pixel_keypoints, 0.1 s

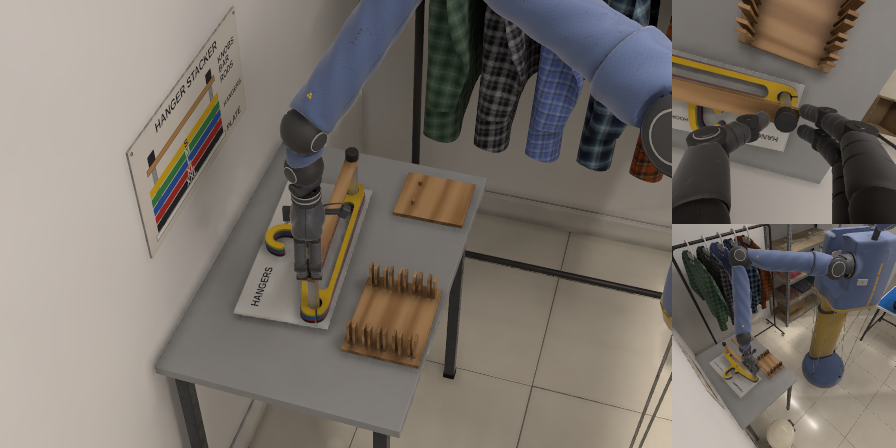R -51 77 2128, 4 71 71, -5 71 -71, 38, tips 0 -31 177, 15 29 178, -15 29 178. Base. Camera 2504, -3 -71 -71

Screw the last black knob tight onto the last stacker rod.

R470493500468538501480569500t500501500i500500500m500500500 B500500500
